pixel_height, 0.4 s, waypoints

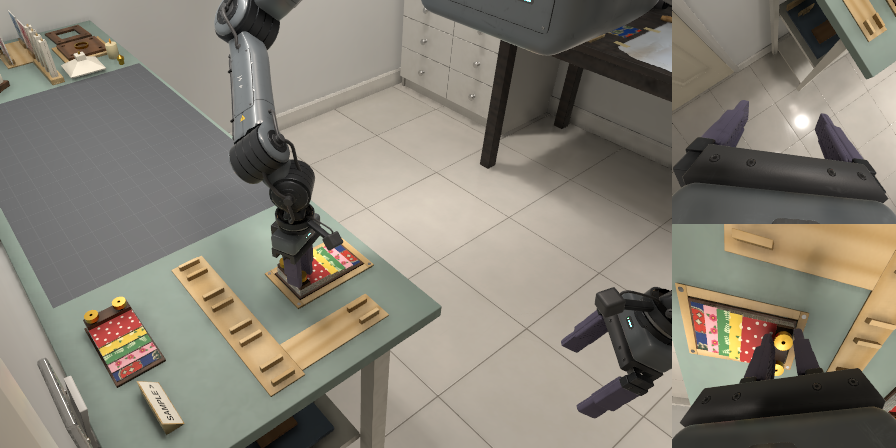R -86 780 783, 0 100 0, -48 0 -88, 29. L 317 657 461, -48 88 4, 11 1 99, 94. Base. Camera 830, -1 64 77, 100 2 0

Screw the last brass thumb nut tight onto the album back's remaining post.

R299273049500513500485 L582372174 B500500500
